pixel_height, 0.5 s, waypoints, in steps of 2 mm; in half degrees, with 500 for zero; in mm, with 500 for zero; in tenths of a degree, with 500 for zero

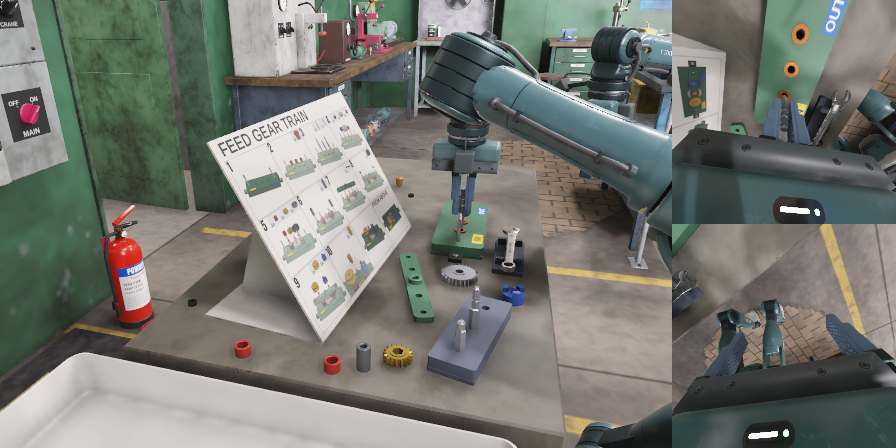R 478 286 941, 0 100 0, 61 0 79, 110. L 220 345 881, 0 100 0, 95 0 -30, 10. Base. Camera 1274, -1 39 92, 100 2 0

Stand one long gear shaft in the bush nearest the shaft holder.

R594162494 L460212459500499500490 B500500500
